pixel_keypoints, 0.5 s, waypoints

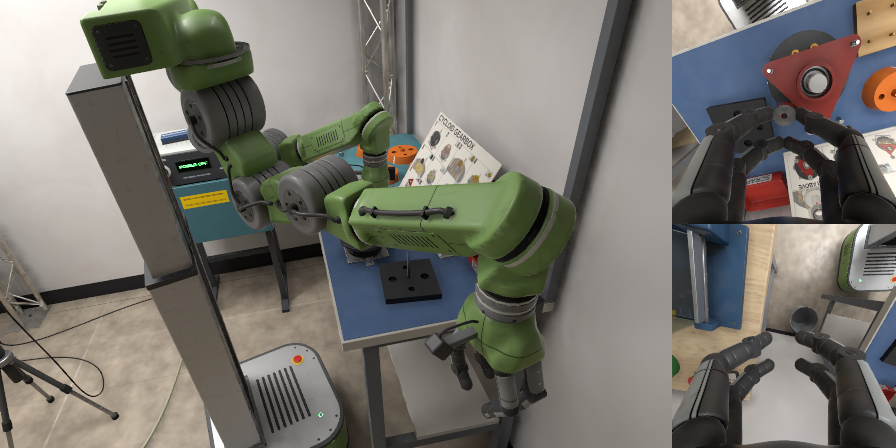R 192 206 519, 11 82 56, -38 -48 79, 25, tips 18 -20 146, 18 21 146, -18 21 146, -18 -20 147. L 111 -29 1106, 9 82 56, 16 -57 81, 20, tips 18 18 147, 18 -18 147, -18 -6 142, -18 6 142. Base. Camera 759, -11 -82 -56

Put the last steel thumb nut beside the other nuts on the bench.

R662645500664765500640723500t500500500i500500500m500500500r500500500 L571442523576496511568501534t500487495i499520492m500506498r500494498
